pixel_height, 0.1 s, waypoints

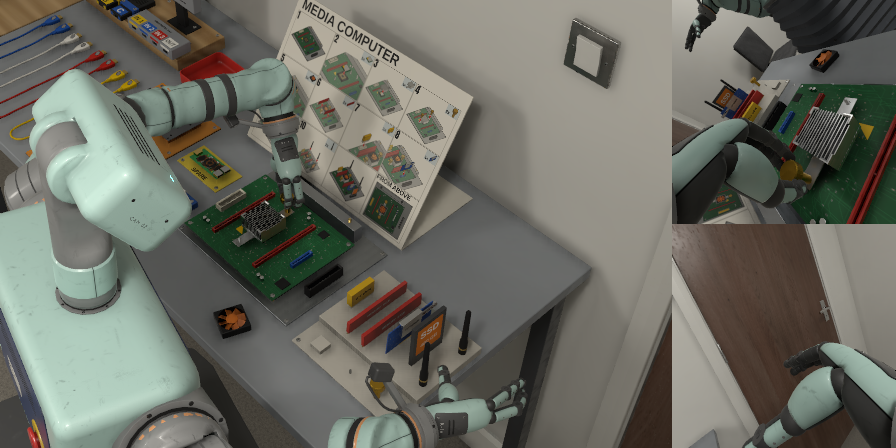R 194 1049 740, 34 34 87, 94 -11 -32, 81, tips 13 -10 103, 18 89 104, 3 90 105. L -74 1244 1266, 0 100 0, -39 -1 92, 20, tips 13 -22 104, 19 -55 105, 3 -54 105. Base. Camera 1306, 1 72 69, 100 -1 0

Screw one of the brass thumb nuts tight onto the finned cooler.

R479379257500500500500 L286196063500443499505t500501500i500497500m500499500 B500500500
